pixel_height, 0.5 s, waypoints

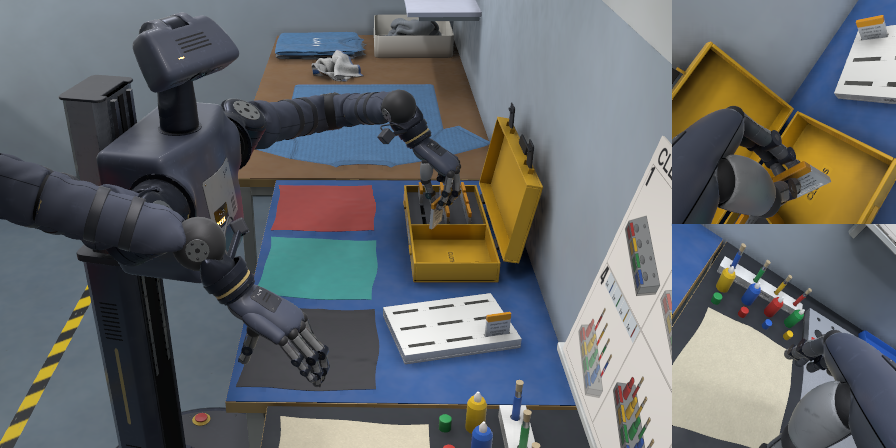R -88 735 924, 0 100 0, 97 0 -25, 96, tips 15 -12 123, 21 106 124, 4 106 125, -13 107 122, -28 104 102. L 210 791 1536, 1 100 0, -87 1 48, 2, tips 15 -37 124, 24 -54 126, 6 -55 125, -10 -42 56, -22 -42 51. Base. Camera 946, -1 48 88, 100 1 0

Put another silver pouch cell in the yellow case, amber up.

R281362211500500500500 L424172136500442500498t501486495i498506498m499505497r500500500l500500500 B500500500
